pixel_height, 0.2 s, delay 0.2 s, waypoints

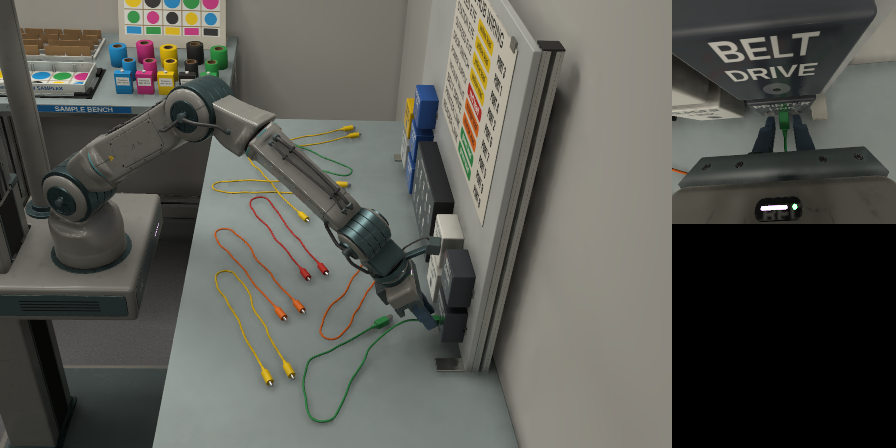R 206 907 974, 57 82 3, 5 0 -100, 25. Base. Camera 968, 3 59 81, 100 -4 0

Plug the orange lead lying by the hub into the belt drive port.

R406296097499500499500 B500500500
